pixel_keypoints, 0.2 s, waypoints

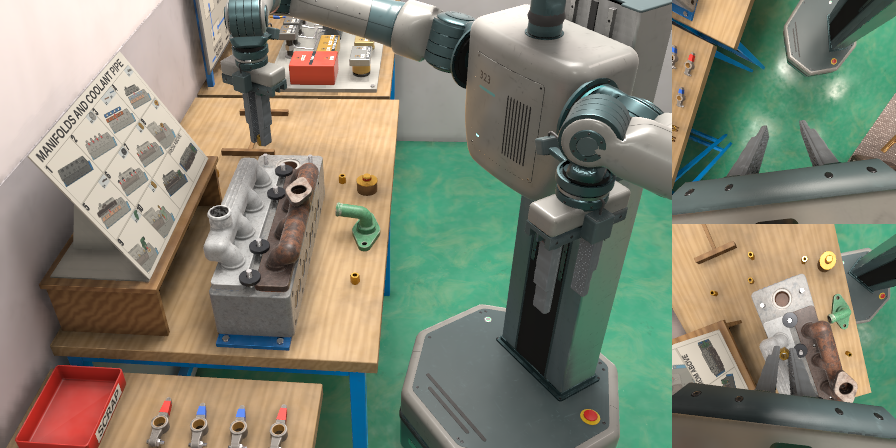R -157 -181 1464, 4 79 61, 82 32 -47, 16. L 316 97 982, 4 80 60, 88 -31 35, 58. Base. Camera 970, -4 -80 -60

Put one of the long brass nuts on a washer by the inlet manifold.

R429326484431403481440405488 L737501499744589500701617500 B500500500
